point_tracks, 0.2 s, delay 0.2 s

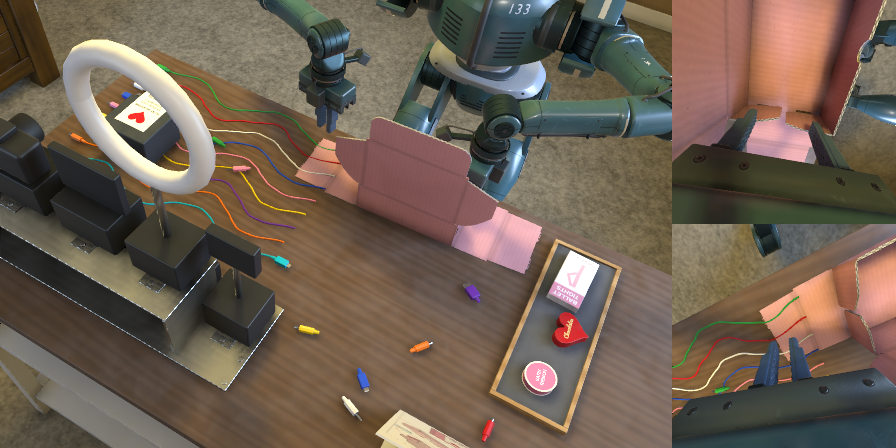R -20 -209 1305, -3 61 79, 76 53 -38, 16. L 260 -57 1237, -11 61 79, 51 -64 57, 73. Base. Camera 1007, 6 -61 -79
0: (326.4, 76.6, 1.210)
1: (318.9, 118.4, 1.312)
2: (331.8, 126.4, 1.299)
10: (485.2, 151.8, 1.143)
11: (475.9, 180.0, 1.264)
12: (457.4, 209.2, 1.210)
base: (0.000, 0.000, 0.000)

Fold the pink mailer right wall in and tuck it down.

0: (302.8, 83.9, 1.246)
1: (294.4, 124.8, 1.345)
2: (308.6, 131.2, 1.336)
10: (483.0, 158.8, 1.154)
11: (474.5, 184.7, 1.276)
12: (455.8, 214.8, 1.223)
